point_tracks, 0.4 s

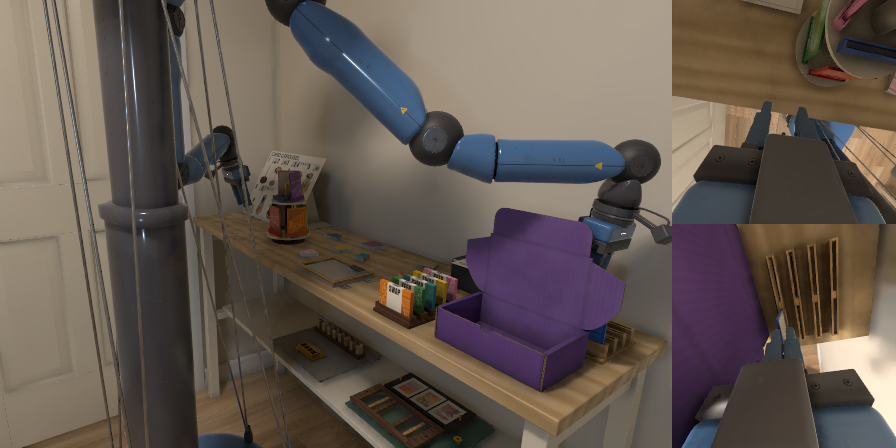R 455 107 800, -14 93 33, 82 -7 56, 8. L -309 -75 1485, 22 89 40, 59 21 -78, 36. Base. Camera 1253, 2 -97 -23
0: (609.7, 220.4, 0.760)
1: (582.6, 283.4, 0.792)
2: (590.3, 281.2, 0.808)
10: (232.0, 167.1, 1.437)
11: (246.7, 202.1, 1.464)
12: (239.6, 199.3, 1.507)
base: (0.000, 0.000, 0.000)

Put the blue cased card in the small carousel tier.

0: (615.7, 222.1, 0.751)
1: (587.9, 286.1, 0.782)
2: (595.7, 283.7, 0.798)
10: (231.9, 167.2, 1.438)
11: (246.6, 202.1, 1.464)
12: (239.6, 199.4, 1.508)
